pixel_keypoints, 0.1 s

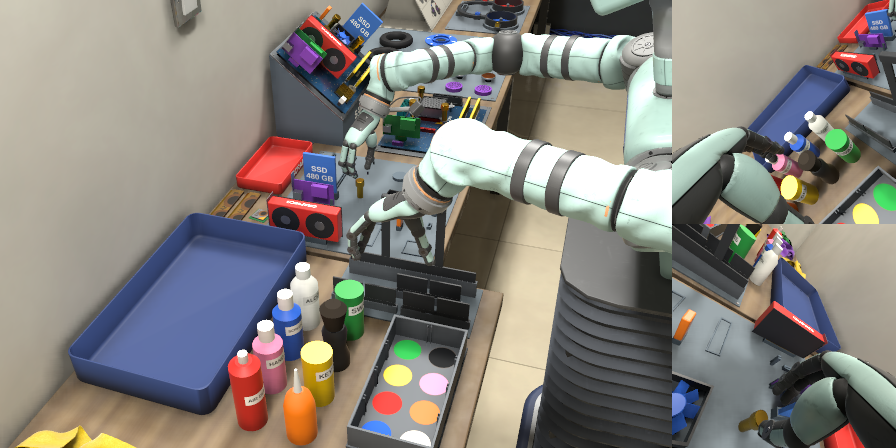R 49 -114 1471, 4 81 58, -76 40 -51, 27, tips 13 20 104, 20 59 105, 6 59 106. L 78 41 978, 9 82 57, 94 12 -33, 81, tips 13 10 103, 18 -89 104, 3 -90 105. Base. Camera 841, -4 -81 -58

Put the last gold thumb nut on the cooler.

R522340501532412502513425500t500500500i500500500m500500500 L551431500592551500521536500 B500500500
